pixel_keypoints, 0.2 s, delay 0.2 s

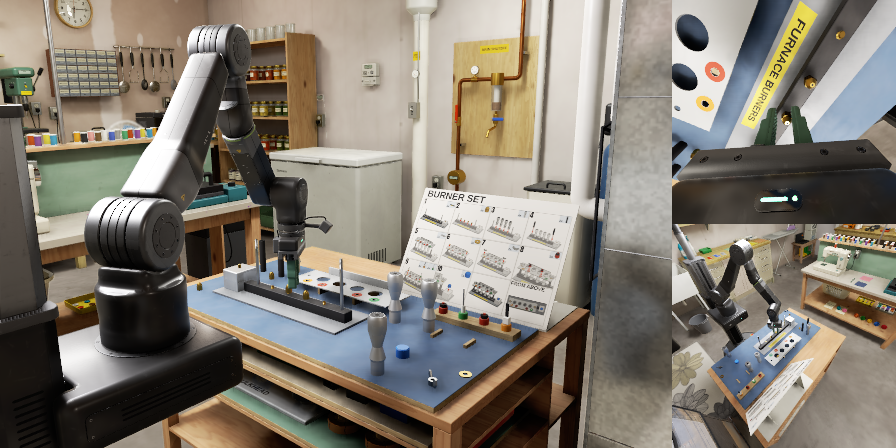R -105 143 1399, 2 98 22, -12 22 -97, 19. Base. Camera 524, -2 -97 -22

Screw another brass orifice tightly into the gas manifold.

R446515501449582499446587504
